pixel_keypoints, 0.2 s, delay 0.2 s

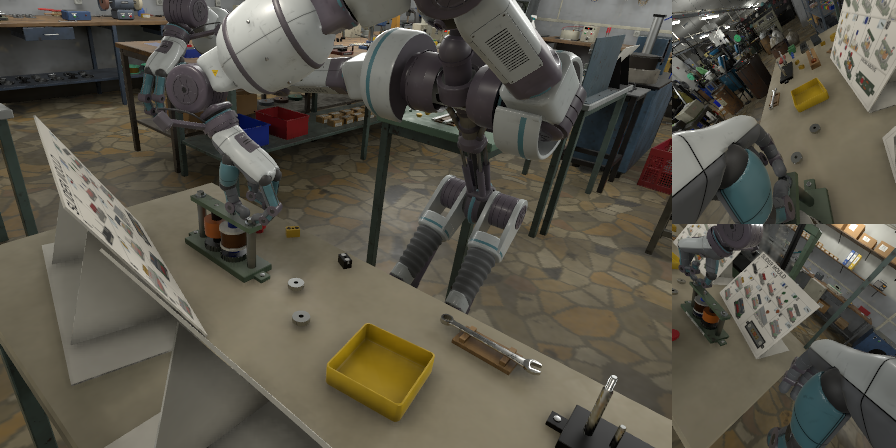R -414 -287 1142, -7 88 47, -37 41 -83, 51, tips 21 22 153, 30 93 155, 6 94 154. L -156 -7 847, -7 88 46, -93 -23 30, 0, tips 24 -45 133, 28 -72 136, 8 -56 78. Base. Camera 514, 7 -88 -47

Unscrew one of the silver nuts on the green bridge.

R329254500343325498326332503t500500500i500500500m500500500 L414403500411492502422497498t500501500i500499500m500500501
